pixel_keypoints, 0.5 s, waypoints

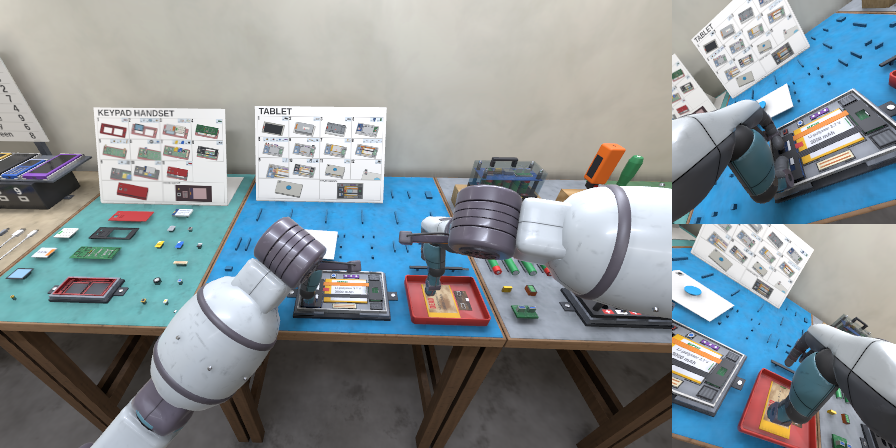R 193 95 641, 1 77 64, 12 -63 76, 49, tips 22 11 153, 22 105 154, 9 54 93. L -58 151 688, -1 80 60, 8 59 -80, 5, tips 24 -40 131, 27 -76 134, 8 -55 82. Base. Camera 556, 0 -80 -60

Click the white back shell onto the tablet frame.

R602501500593587496589548504t500500500i500500500m500500500 L471533489473602486473585494t500501501i500500501m500501509 B500500500
